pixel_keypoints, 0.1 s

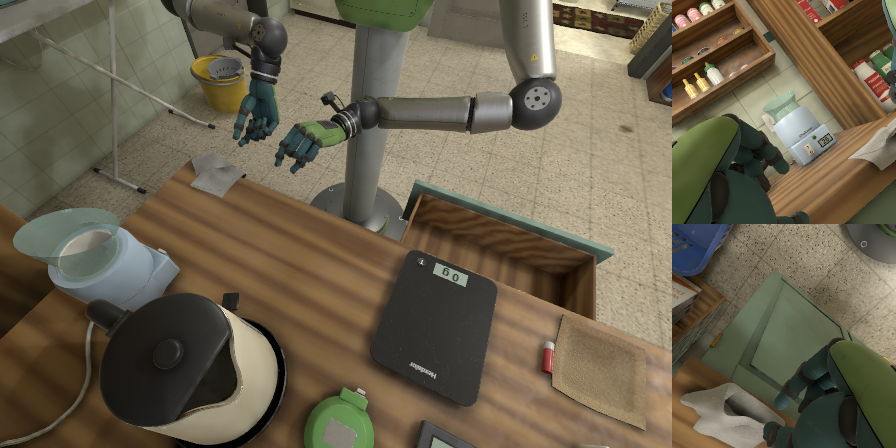R -222 -199 710, -42 88 -22, 12 29 95, 4, tips 15 33 125, 16 61 125, 6 43 74, -10 40 66, -21 39 59. L -105 -130 665, -61 76 22, 45 11 88, 23, tips 15 -20 124, 15 -73 126, 6 -43 75, -10 -41 66, -21 -40 59. Camera 1388, 2 -55 -83

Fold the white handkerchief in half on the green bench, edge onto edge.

R426316498400371493405382503t500499500i500500500m500501499r500500500l500500500 L484341500456413496446407505t500500500i499500500m500500499r500500500l500500500
